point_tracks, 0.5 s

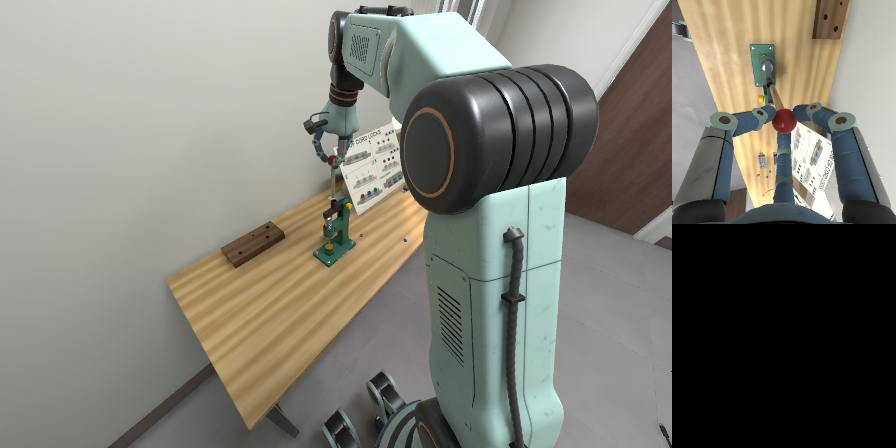R -8 -170 592, -14 62 77, -26 -78 57, 24, tips 0 -19 146, 17 10 146, -18 10 146. Base. Head -35 42. Camera 640, 0 -74 -67
0: (339.3, 113.3, 0.499)
1: (334.3, 163.7, 0.579)
2: (330.1, 153.6, 0.604)
3: (0.000, -0.019, 0.146)
4: (0.017, 0.010, 0.146)
5: (-0.018, 0.010, 0.146)
base: (0.000, 0.000, 0.000)
head: (-0.618, 0.740)

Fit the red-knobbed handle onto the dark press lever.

0: (340.0, 118.6, 0.504)
1: (334.2, 166.1, 0.589)
2: (331.5, 159.4, 0.605)
3: (0.000, 0.001, 0.136)
4: (-0.007, -0.004, 0.130)
5: (0.007, -0.004, 0.130)
head: (-0.616, 0.740)
